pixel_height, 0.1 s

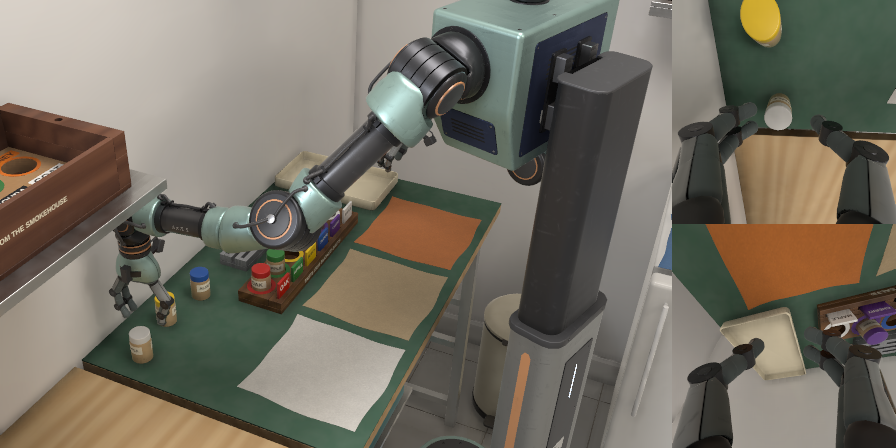R 158 942 1776, -26 94 20, -61 0 -80, 44, tips 0 -31 146, 12 30 146, -12 30 147. L -356 1000 1231, 1 100 0, 91 -1 -42, 59, tips 0 39 145, 12 -37 146, -12 -37 147. Base. Camera 1106, 1 54 84, 100 -2 0

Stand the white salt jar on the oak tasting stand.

R391159165500500500501t500501500i500500500m500501500 L137317104500500501501t500500500i500500500m500500500 B500500500
